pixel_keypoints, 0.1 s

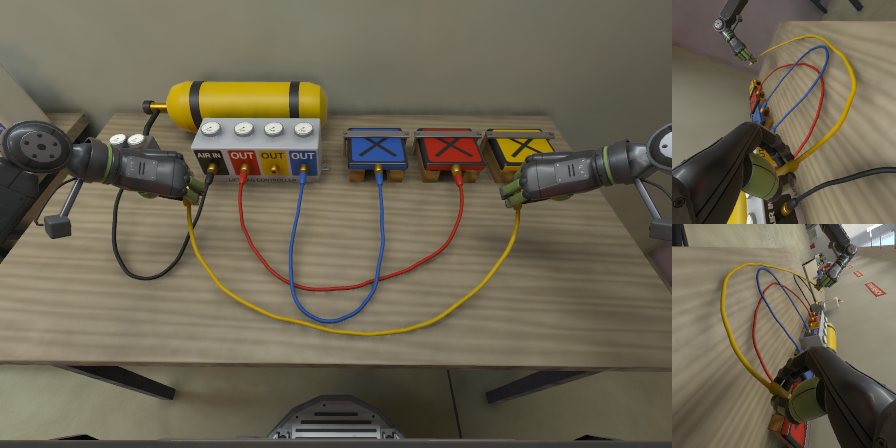R 349 -48 587, 0 17 99, -100 1 0, 11, tips 16 32 124, 24 59 126, 7 58 126, -10 43 56, -22 41 51. L -286 -53 590, 1 17 99, -100 0 1, 12, tips 14 -31 124, 24 -58 125, 6 -57 125, -10 -43 56, -22 -42 51. Base. Head 0 53. Camera 1418, 0 -60 -80

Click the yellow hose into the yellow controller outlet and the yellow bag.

R725432498684461499674461499t500521493i498490496m498490495r500500500l500500500 L314428498347458499357458499t501480493i498510497m500508496r500501500l501500500 B537456501
